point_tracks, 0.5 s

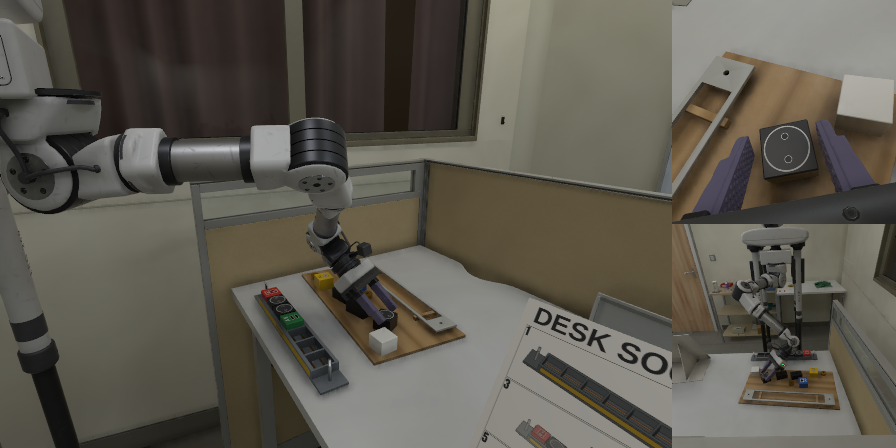R 111 198 828, 64 74 -20, -54 25 -80, 54. Base. Camera 480, -1 -96 -29
0: (350.0, 269.8, 0.852)
1: (391.2, 303.8, 0.858)
2: (377.1, 318.3, 0.798)
base: (0.000, 0.000, 0.000)

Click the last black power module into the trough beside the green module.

0: (349.9, 269.9, 0.851)
1: (389.3, 305.7, 0.849)
2: (379.2, 316.1, 0.807)
